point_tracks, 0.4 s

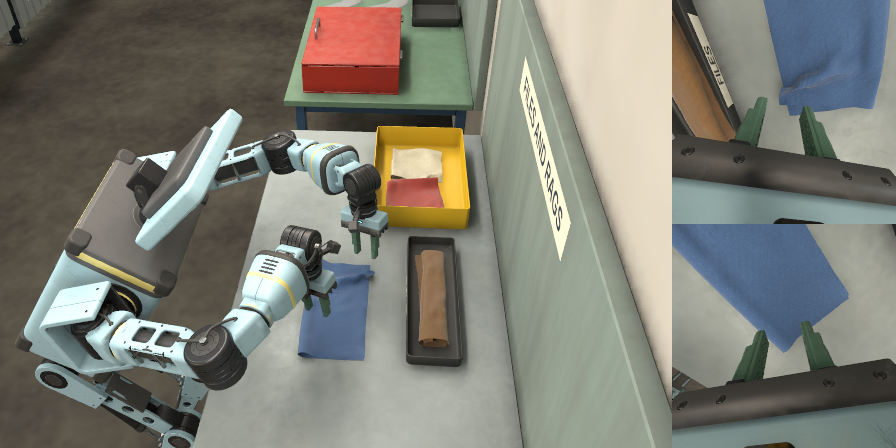R -44 197 1559, 15 75 64, 84 24 -48, 40. L 78 69 1707, 7 82 56, -85 -24 47, 40. Base. Camera 1276, -3 -76 -65
0: (307.4, 270.9, 1.482)
1: (306.1, 302.9, 1.574)
2: (327.1, 310.7, 1.545)
10: (362.8, 211.0, 1.639)
11: (355.1, 246.8, 1.721)
12: (375.4, 253.0, 1.693)
base: (0.000, 0.000, 0.000)

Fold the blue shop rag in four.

0: (296.9, 264.5, 1.514)
1: (296.7, 294.5, 1.610)
2: (313.6, 307.0, 1.571)
10: (361.6, 223.3, 1.622)
11: (353.4, 256.6, 1.710)
12: (371.0, 267.3, 1.671)
